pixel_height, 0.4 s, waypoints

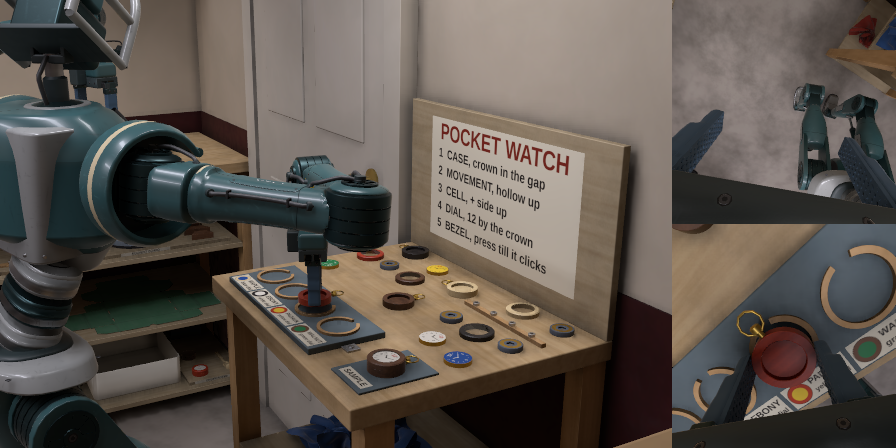R -42 519 1324, 0 100 0, -2 0 -100, 57. L -498 275 1682, 0 100 0, 70 0 -72, 110. Base. Camera 564, 0 29 96, 100 1 0

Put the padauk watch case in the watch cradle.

R314298031500500500489
